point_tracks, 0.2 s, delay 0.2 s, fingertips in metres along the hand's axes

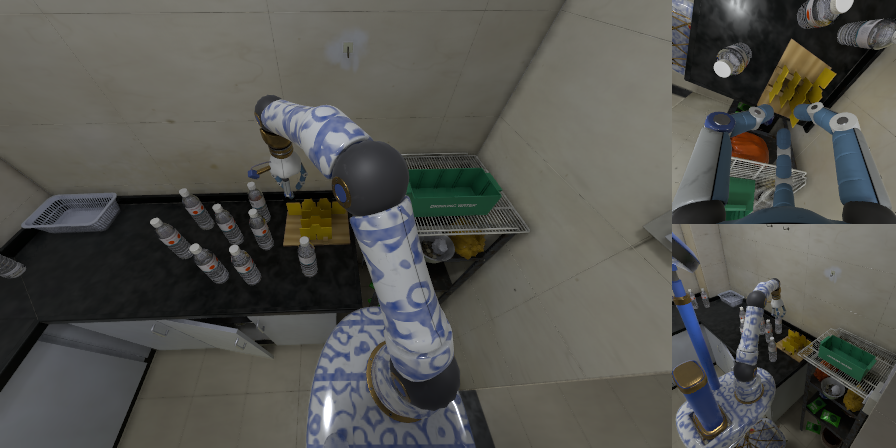R -140 -111 704, -1 51 86, -5 -86 51, 28, tips 0 -22 146, 19 11 146, -19 11 146. Base. Head 0 52. Camera 850, 0 -62 -78
0: (283.2, 158.8, 0.600)
1: (290.1, 193.8, 0.691)
2: (290.9, 181.8, 0.716)
3 thumb: (0.000, -0.022, 0.146)
4 index: (0.019, 0.011, 0.146)
5 middle: (-0.019, 0.011, 0.146)
base: (0.000, 0.000, 0.000)
head: (-0.003, 0.901)

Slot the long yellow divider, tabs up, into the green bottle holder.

0: (285.9, 159.9, 0.616)
1: (292.3, 193.9, 0.707)
2: (293.0, 182.1, 0.732)
3 thumb: (0.000, -0.023, 0.146)
4 index: (0.019, 0.011, 0.147)
5 middle: (-0.019, 0.011, 0.147)
